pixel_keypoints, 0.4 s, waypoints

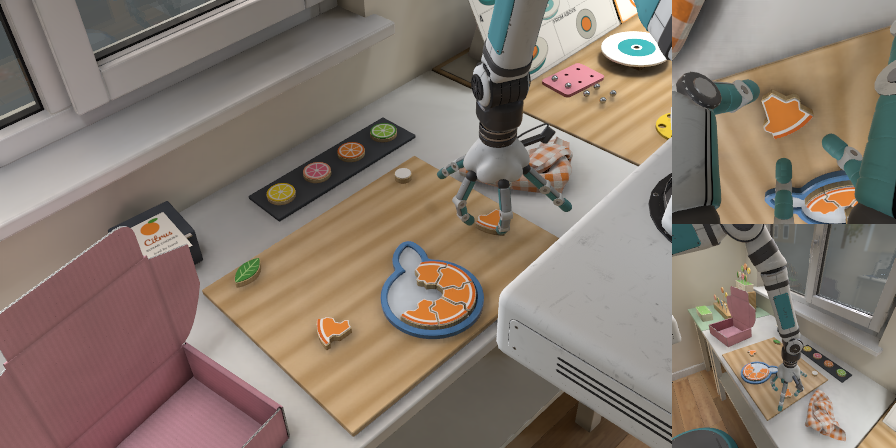R 273 -27 1305, 10 74 66, -50 61 -61, 79, tips 0 -47 147, 113 -36 129, 28 39 147, -28 38 147, -113 -37 129. Base. Camera 926, -10 -74 -66

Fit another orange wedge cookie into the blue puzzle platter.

R658407512663470505647508518t500511500i499500500m494492500r506492500l500500500 B500500500
